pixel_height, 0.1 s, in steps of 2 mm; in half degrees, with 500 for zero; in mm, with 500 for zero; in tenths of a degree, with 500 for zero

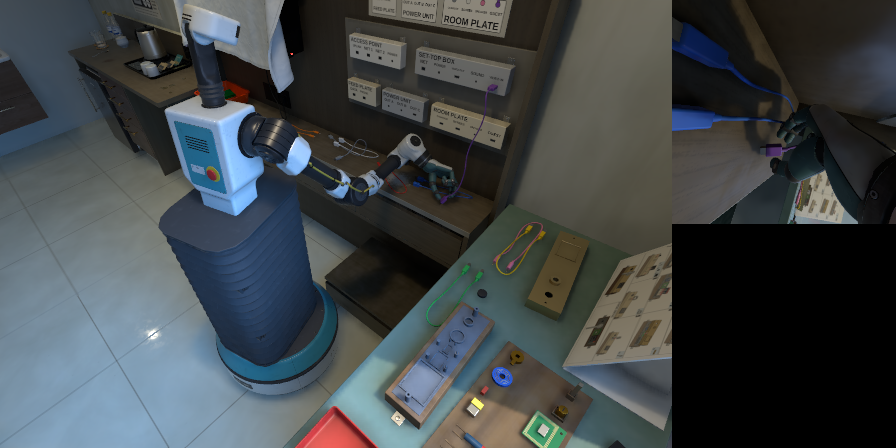R 339 871 1057, 11 64 -76, 97 11 23, 31, tips 15 24 124, 24 70 125, 6 70 125, -10 40 66, -21 39 59. Base. Camera 1643, -5 68 73, 100 7 0

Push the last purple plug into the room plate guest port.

R444196385500500500499t500499500i500500500m500500500r500500500l500500500 B500500500
